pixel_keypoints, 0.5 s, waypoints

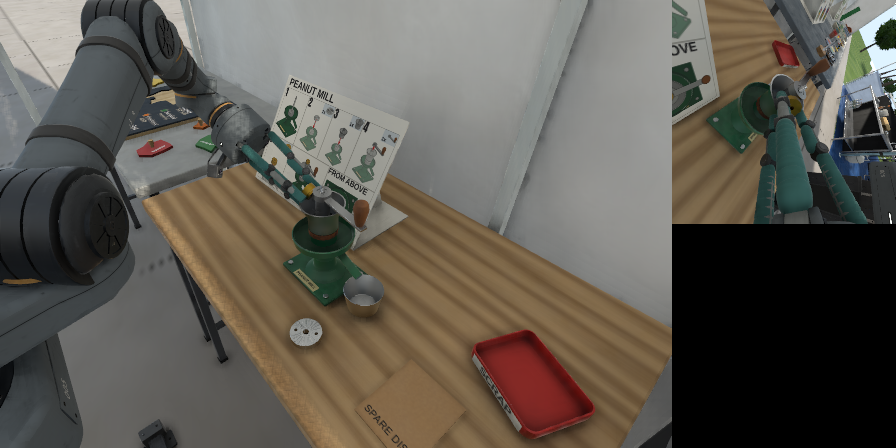R -60 -57 687, 72 68 -11, 37 -51 -77, 34. Base. Camera 573, -1 -78 -63

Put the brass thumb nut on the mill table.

R405358498438440525447427535 B500500500
